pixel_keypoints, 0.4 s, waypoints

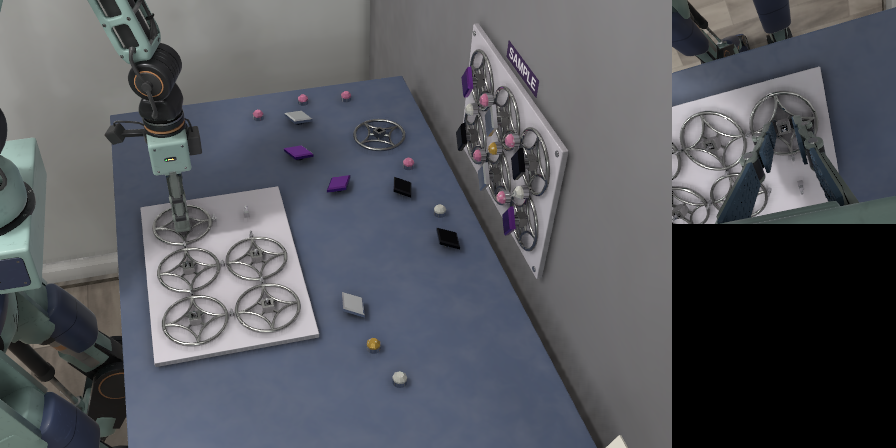R -265 -18 1468, 1 74 67, -23 -65 72, 28. Base. Camera 1010, -1 -74 -67

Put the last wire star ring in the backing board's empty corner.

R357357499369456498364427500 B500500500
